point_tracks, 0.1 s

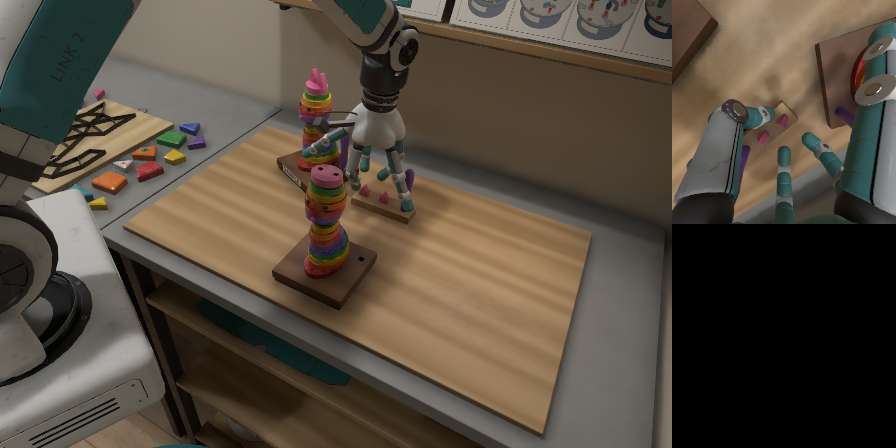R 56 -90 876, -10 73 68, 58 -51 63, 47, tips 0 -31 147, 112 -36 129, 19 26 147, -18 26 147, -110 -35 132. Base. Camera 570, 3 -76 -65
0: (375.1, 118.5, 0.794)
1: (355.1, 182.9, 0.855)
2: (374.4, 167.0, 0.897)
3: (0.000, -0.031, 0.147)
4: (0.112, -0.036, 0.129)
5: (0.019, 0.026, 0.147)
6: (-0.018, 0.026, 0.147)
7: (-0.110, -0.035, 0.132)
base: (0.000, 0.000, 0.000)

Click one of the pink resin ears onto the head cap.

0: (375.0, 124.1, 0.801)
1: (355.6, 187.2, 0.863)
2: (373.9, 172.0, 0.903)
3: (0.000, -0.028, 0.147)
4: (0.112, -0.037, 0.130)
5: (0.017, 0.023, 0.147)
6: (-0.016, 0.023, 0.147)
7: (-0.113, -0.036, 0.129)
